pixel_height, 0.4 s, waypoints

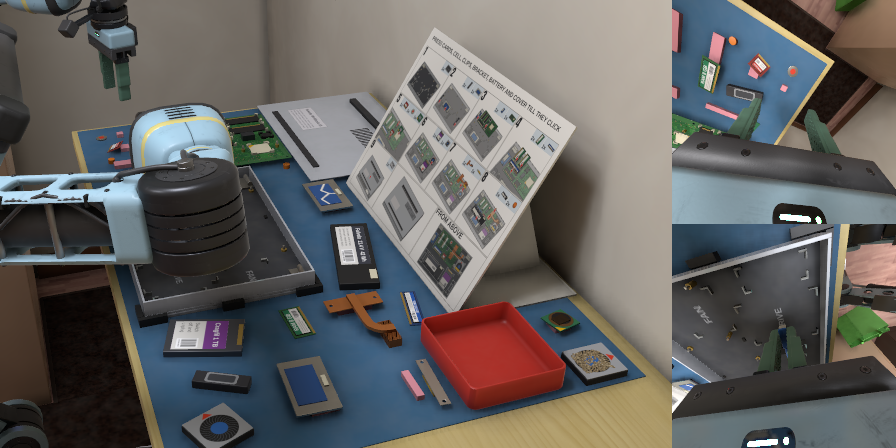R -226 688 1108, -8 97 21, -94 0 -34, 10. L -402 636 1605, 0 100 0, -57 0 82, 61. Base. Camera 734, 0 50 87, 100 -1 0

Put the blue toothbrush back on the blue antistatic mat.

R254180108485499493490 L116087098 B500500500
